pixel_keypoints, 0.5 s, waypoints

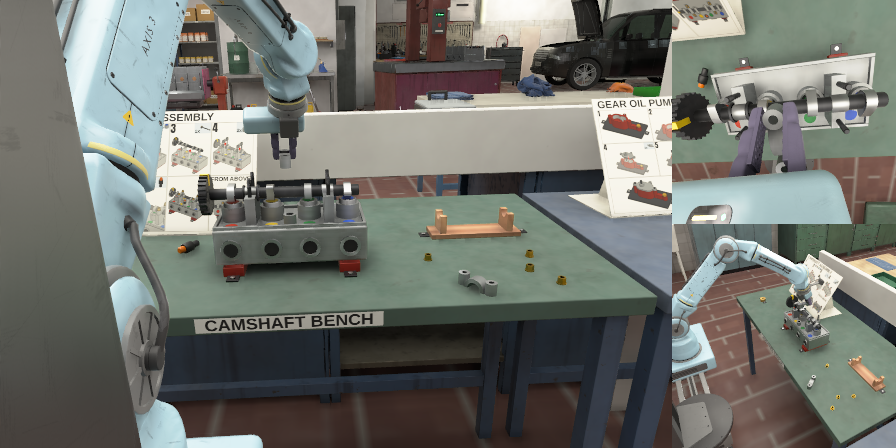R -87 -135 916, -4 72 70, 99 -6 11, 18. Base. Camera 395, -2 -94 -34

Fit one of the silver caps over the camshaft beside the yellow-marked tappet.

R411317518410401518427400515 B500500500
